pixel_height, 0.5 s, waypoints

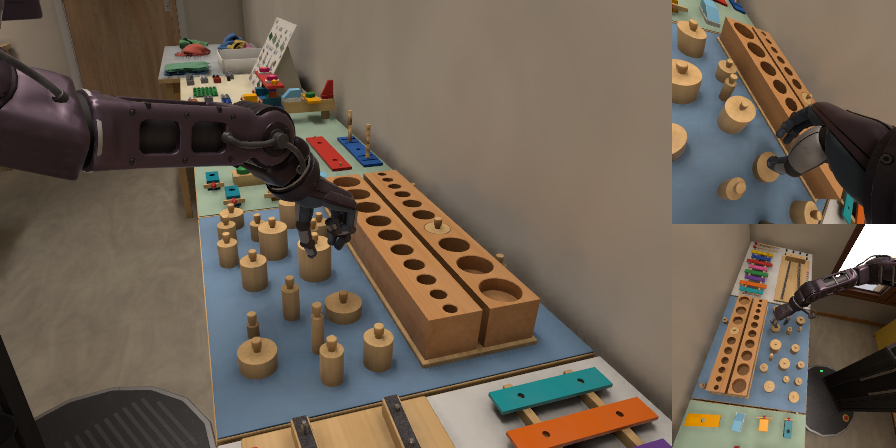R -18 324 578, 0 100 0, 76 0 65, 26, tips 13 20 105, 20 59 105, 5 59 105, -9 34 55, -18 33 50. Base. Camera 423, 0 45 89, 100 1 0

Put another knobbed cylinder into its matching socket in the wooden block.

R287264086500505501500t500500500i500500500m500501500r500500500l500500500 B500500500
